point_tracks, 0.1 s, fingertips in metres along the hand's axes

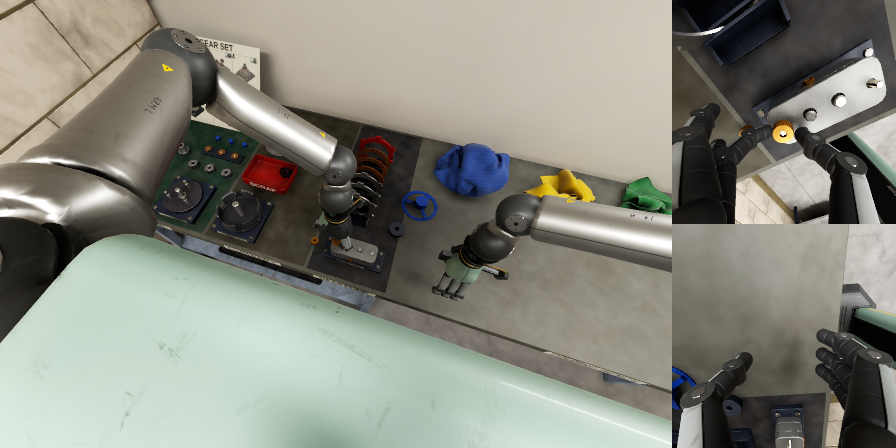R 305 142 719, 0 46 89, -32 84 -44, 73, tips 0 -46 145, 23 45 147, 0 45 147, -23 45 147. L 3 46 770, 1 46 89, 60 71 -37, 24, tips 0 21 145, 23 -78 145, 0 -21 147, -23 -77 145. Base. Head 19 62. Camera 1637, 0 -47 -88
0: (464.9, 259.8, 0.613)
1: (447.9, 259.3, 0.740)
2: (443.3, 290.7, 0.699)
3 thumb: (0.000, -0.046, 0.145)
4 index: (0.023, 0.045, 0.147)
5 middle: (0.000, 0.045, 0.147)
6 ring: (-0.023, 0.045, 0.147)
10: (335.7, 219.3, 0.664)
11: (340.6, 244.0, 0.762)
12: (331.5, 233.1, 0.779)
13 thumb: (0.000, 0.021, 0.145)
14 index: (0.023, -0.078, 0.145)
15 middle: (0.000, -0.021, 0.147)
16 ring: (-0.023, -0.077, 0.145)
base: (0.000, 0.000, 0.000)
head: (0.331, 1.083)

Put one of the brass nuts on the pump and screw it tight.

0: (464.8, 259.8, 0.613)
1: (447.9, 259.2, 0.740)
2: (443.3, 290.8, 0.699)
3 thumb: (0.000, -0.047, 0.145)
10: (335.7, 218.6, 0.662)
11: (343.7, 241.7, 0.763)
12: (328.2, 234.7, 0.773)
13 thumb: (0.000, 0.024, 0.145)
14 index: (0.023, -0.080, 0.144)
15 middle: (0.000, -0.024, 0.147)
16 ring: (-0.023, -0.079, 0.144)
